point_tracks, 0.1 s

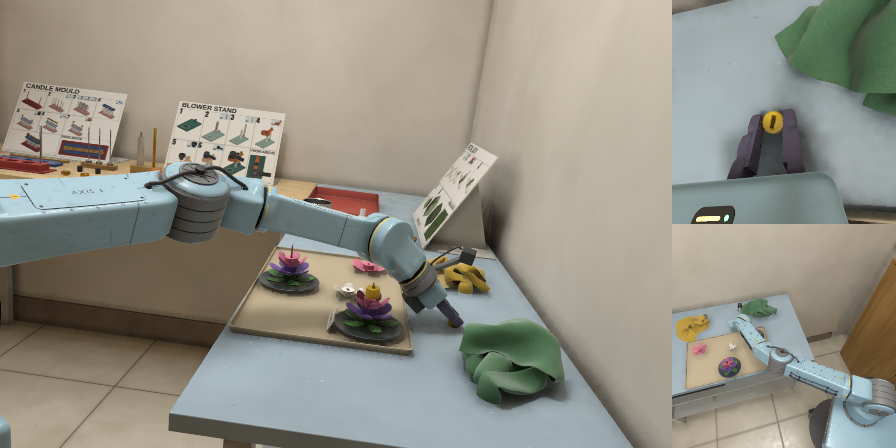R 210 167 988, 66 72 22, 4 25 -97, 22. Base. Camera 389, 12 -96 -24
0: (410.9, 270.1, 0.962)
1: (451.2, 312.8, 1.009)
2: (457.1, 322.7, 0.968)
base: (0.000, 0.000, 0.000)

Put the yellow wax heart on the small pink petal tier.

0: (410.9, 270.1, 0.962)
1: (451.6, 313.5, 1.006)
2: (456.7, 322.0, 0.971)
